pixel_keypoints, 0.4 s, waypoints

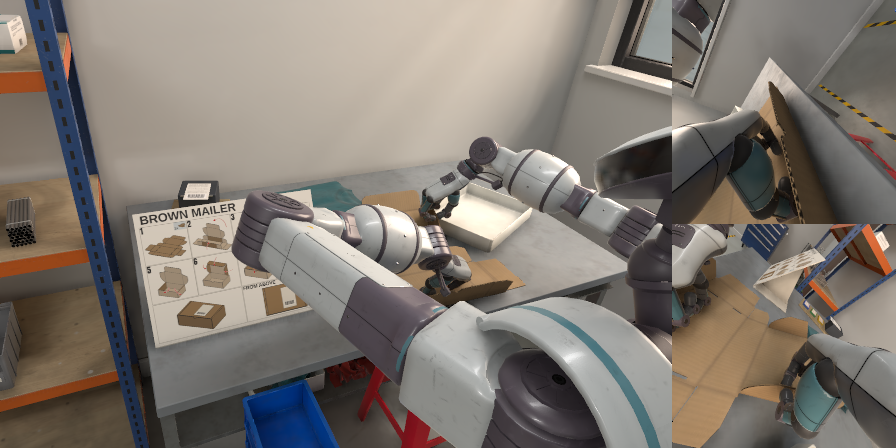R 298 -15 1450, -9 74 67, -98 6 -19, 0, tips 24 47 133, 29 65 135, 9 54 81. L 283 181 1297, -21 59 78, -90 19 -39, 24, tips 25 -27 133, 25 -89 135, 9 -54 92. Base. Camera 800, 6 -86 -51

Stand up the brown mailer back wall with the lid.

R627455427614488448608488447t502509495i502489494m500500499 L620571508592608504609601509t503504503i498485506m500500500 B500500500
